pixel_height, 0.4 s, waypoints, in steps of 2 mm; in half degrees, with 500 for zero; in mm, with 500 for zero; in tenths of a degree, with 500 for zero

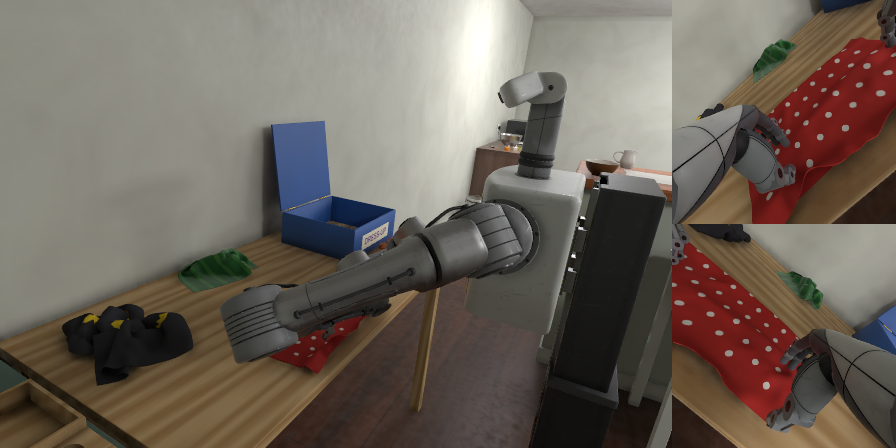R 149 605 1231, 2 100 -1, -92 3 39, 73, tips 11 5 134, 25 95 135, 6 94 135, -12 95 132. L 3 604 985, 1 100 -2, 78 -2 -62, 37, tips 16 -33 132, 24 -80 135, 7 -94 135, -11 -96 131. Base. Camera 1426, 2 31 95, 100 -7 0

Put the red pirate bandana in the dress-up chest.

R370286420500495499494t501505500i500498500m500499500r500498499 L319325420499504499528t496522502i501488500m500503500r500505500 B501500500
